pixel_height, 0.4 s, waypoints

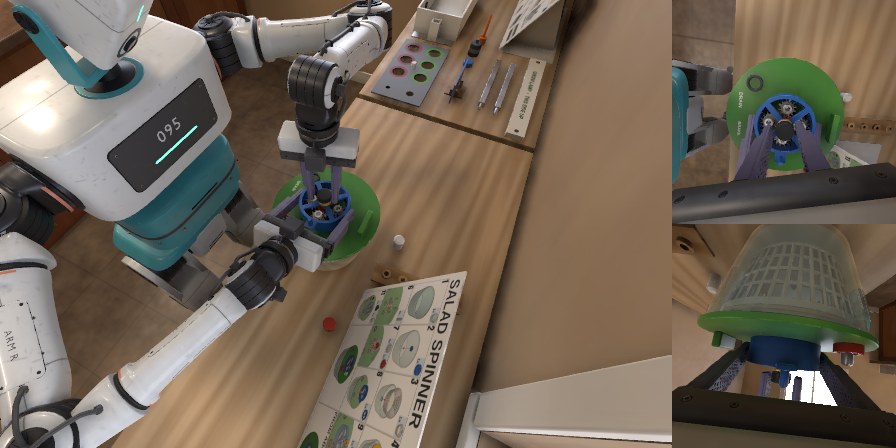R -32 592 397, 41 39 83, -90 0 45, 109. L -32 552 400, 0 100 0, 98 0 -18, 38. Base. Camera 745, -1 86 51, 100 1 0

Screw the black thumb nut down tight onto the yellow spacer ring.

R323207146498500501490 L323193193500456500500 B500500500
